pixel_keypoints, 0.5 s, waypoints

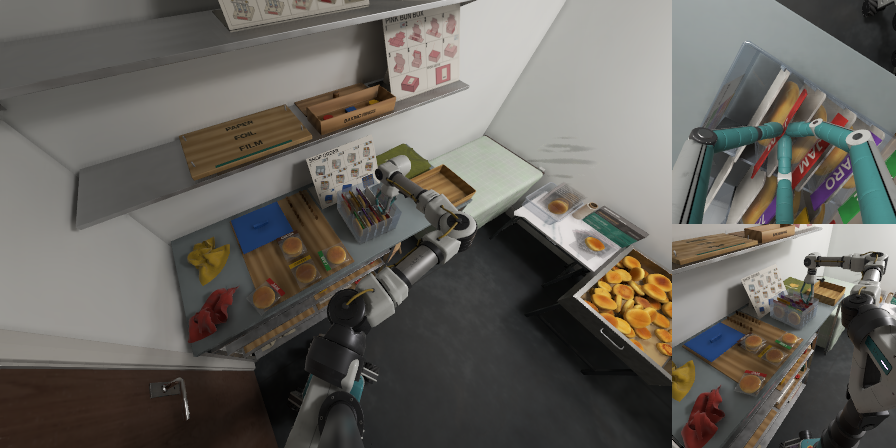R 238 -65 1144, -5 58 81, -88 36 -31, 3, tips 0 -8 200, 6 5 200, -6 4 199. Base. Head -68 56. Camera 1054, 0 -55 -84

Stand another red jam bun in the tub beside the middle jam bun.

R552452492547475491545477495t500503499i498498499m500499500 B500500500 E501500
